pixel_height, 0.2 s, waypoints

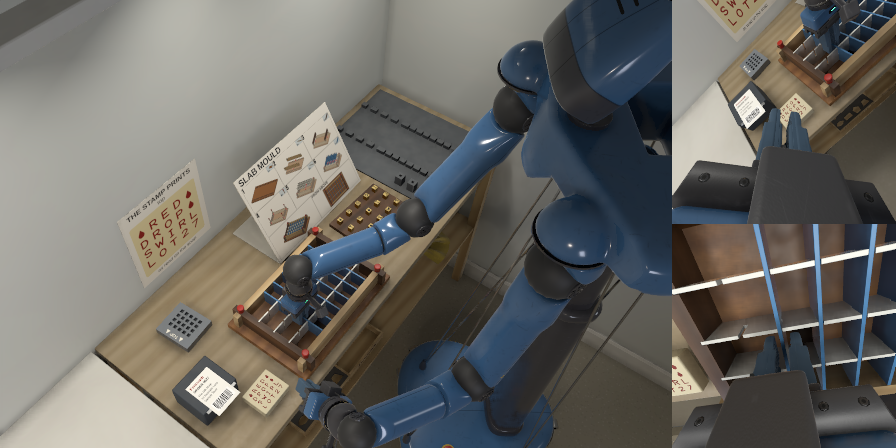R -72 1514 868, 0 100 0, 59 0 81, 16. L -47 1329 584, -48 57 67, 83 55 12, 10. Base. Camera 1580, 1 79 62, 100 -2 0

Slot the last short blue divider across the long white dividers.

R299307096500501500500 L304386251 B500500500
